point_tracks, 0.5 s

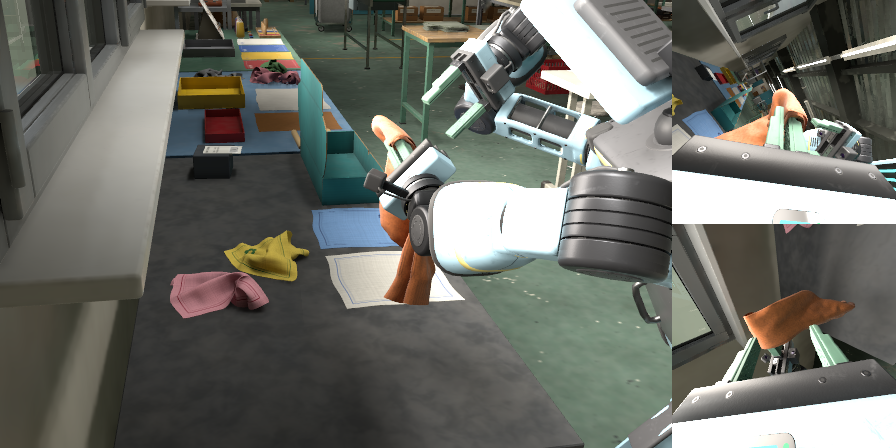R 176 -181 1136, -71 70 -4, 58 61 54, 70. L 92 -126 1077, -24 -65 72, 65 -66 -37, 4. Base. Camera 710, 2 -92 -40
0: (492.5, 63.2, 1.141)
1: (428.0, 94.0, 1.111)
2: (454.9, 132.3, 1.160)
10: (419.2, 189.3, 0.990)
11: (399.2, 137.0, 1.072)
12: (388.8, 147.7, 1.081)
base: (0.000, 0.000, 0.000)

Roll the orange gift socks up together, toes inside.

10: (419.4, 189.2, 0.990)
11: (398.5, 137.8, 1.073)
12: (389.8, 146.8, 1.080)
